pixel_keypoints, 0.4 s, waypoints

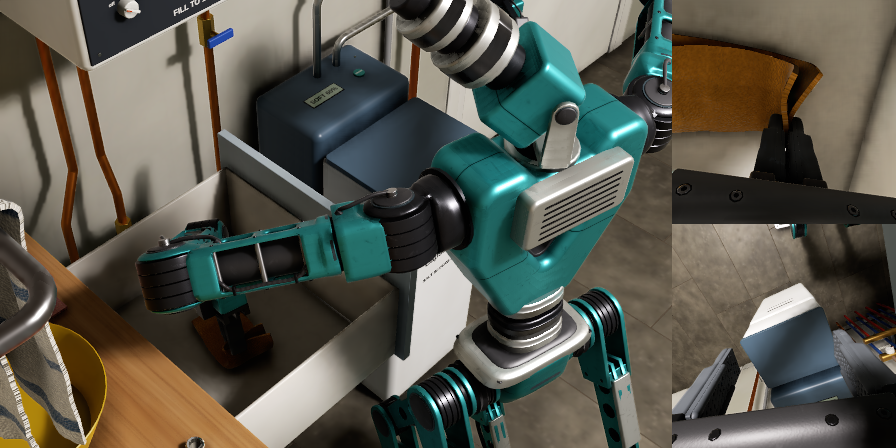R 258 -277 1723, -1 71 71, -84 38 -38, 94. L -172 205 1705, 18 87 47, 52 32 -79, 7. Camera 2041, 0 -71 -71

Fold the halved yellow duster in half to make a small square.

R655171500 L374558497396653495390646493
